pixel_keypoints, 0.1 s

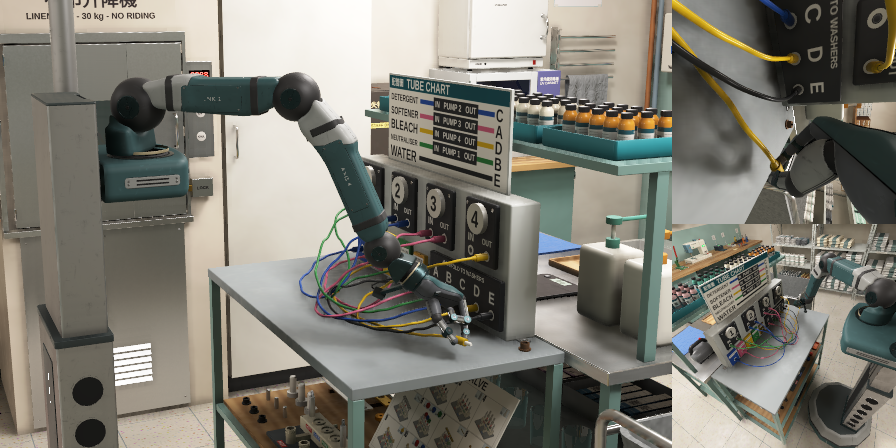R 250 231 1970, 29 88 -37, 89 -10 45, 3, tips 15 34 124, 17 60 126, 7 45 63. Camera 707, 0 -98 -22

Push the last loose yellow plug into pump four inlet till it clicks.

R589572493603653493610651491t502515496i502486495m500500500
